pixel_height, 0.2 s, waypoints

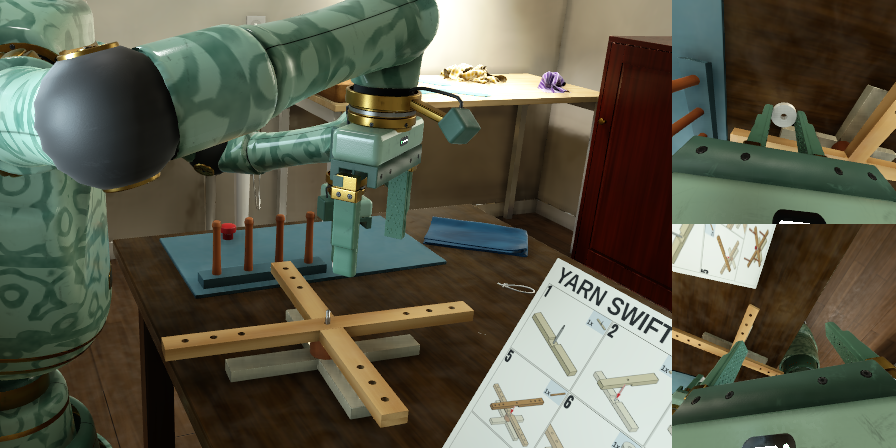R 50 267 692, 0 100 -1, -45 -1 -89, 110. L 38 492 1189, 1 100 0, 40 0 -92, 32. Base. Camera 585, 2 34 94, 100 -5 0

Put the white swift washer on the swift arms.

R371242317 L338267102500499500491
